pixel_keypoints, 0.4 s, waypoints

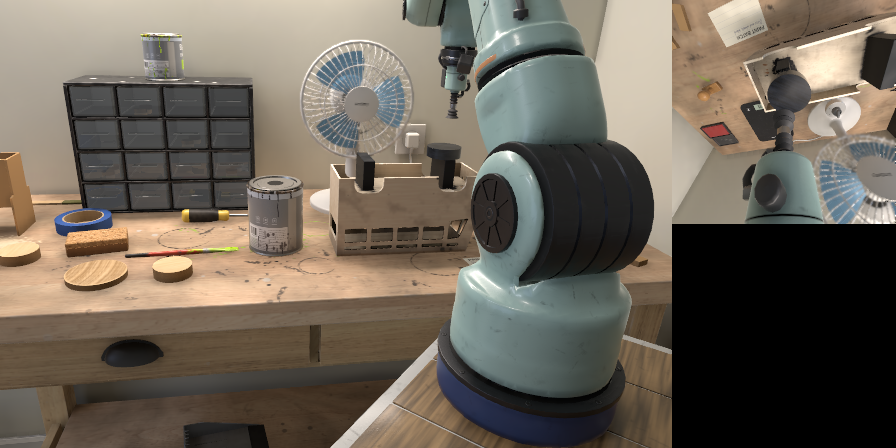R 227 -208 994, -3 93 36, -99 3 -15, 40. Camera 423, 3 -93 -36

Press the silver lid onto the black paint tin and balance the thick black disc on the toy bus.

R634205471
